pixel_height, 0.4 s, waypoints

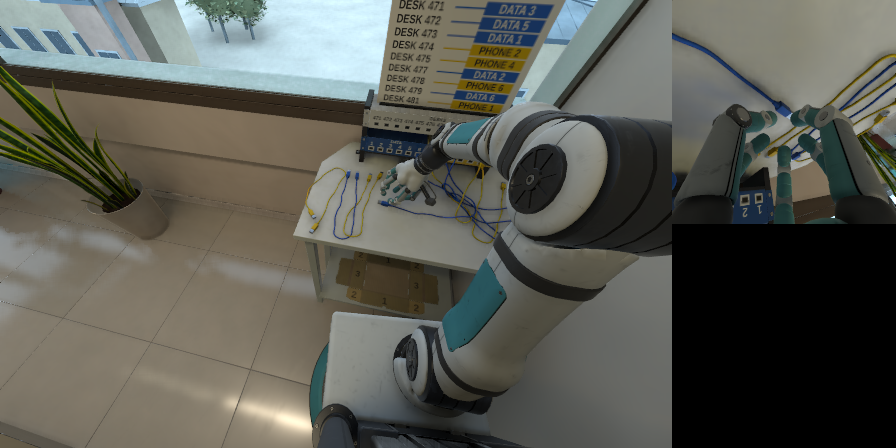R 189 555 529, -36 92 19, -81 -40 42, 38, tips 0 -27 147, 26 -9 147, 16 22 147, -15 22 147, -25 -8 147. Base. Camera 616, 0 81 59, 100 0 0

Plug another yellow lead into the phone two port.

R388197035500500500501t500500500i500500500m500500500r500500500l500500500 B500500500
